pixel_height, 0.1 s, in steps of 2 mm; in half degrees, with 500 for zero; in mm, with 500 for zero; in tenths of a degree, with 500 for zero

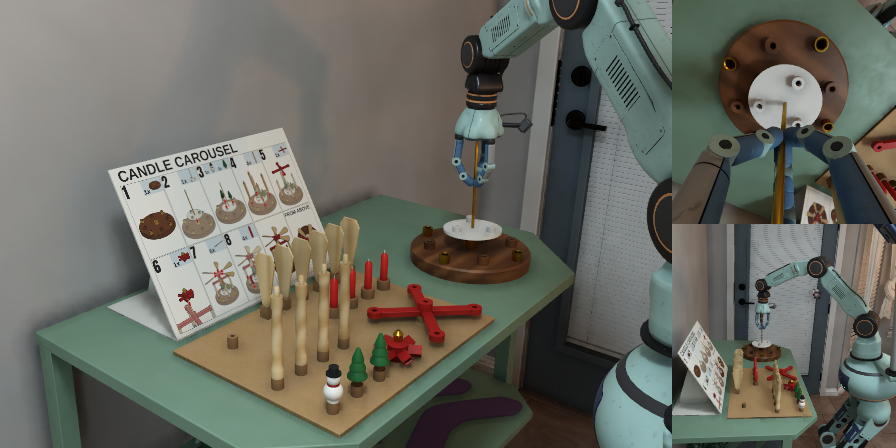R 290 441 1459, 1 100 0, -57 0 -82, 1, tips 0 -9 146, 6 3 146, -8 4 146. Base. Camera 1436, 1 35 94, 100 -2 0

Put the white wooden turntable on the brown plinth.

R474181495500500500499t499511494i493496496m509491494
